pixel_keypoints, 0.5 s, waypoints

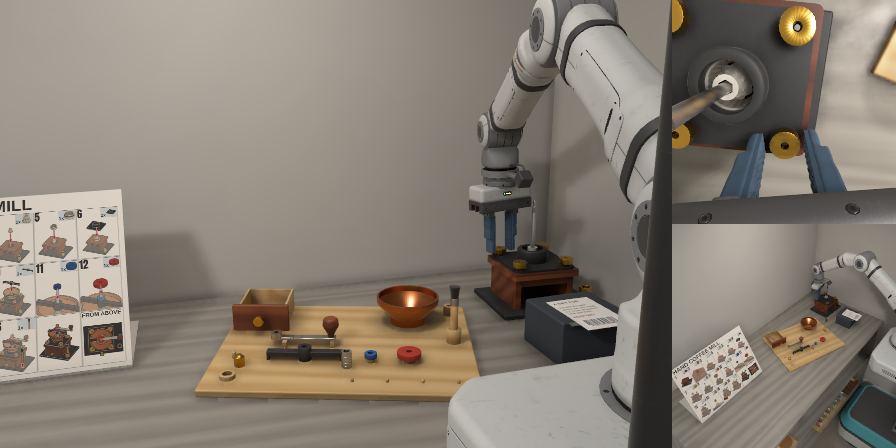R 321 41 1284, 7 97 24, -93 14 -33, 32. Base. Camera 488, -3 -97 -26

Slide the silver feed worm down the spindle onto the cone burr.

R660416489671504489649511489 B500500500
